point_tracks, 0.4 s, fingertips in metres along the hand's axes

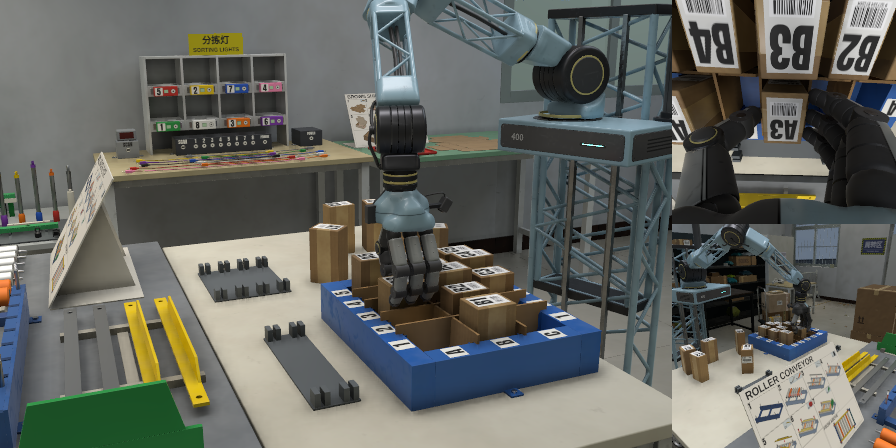R 116 108 1273, 3 97 25, 35 22 -91, 58, tips 0 -42 176, 30 39 178, 0 39 179, -30 39 178. Camera 548, -2 -97 -25
0: (399.4, 218.4, 1.244)
1: (390.5, 277.1, 1.309)
2: (409.4, 290.1, 1.238)
3 thumb: (0.000, -0.042, 0.176)
4 index: (0.030, 0.039, 0.178)
5 middle: (0.000, 0.039, 0.179)
6 ring: (-0.030, 0.039, 0.178)

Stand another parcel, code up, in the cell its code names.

0: (399.1, 192.6, 1.236)
1: (389.4, 252.4, 1.304)
2: (410.1, 265.2, 1.227)
3 thumb: (0.000, -0.045, 0.176)
4 index: (0.030, 0.043, 0.178)
5 middle: (0.000, 0.043, 0.179)
6 ring: (-0.030, 0.044, 0.178)
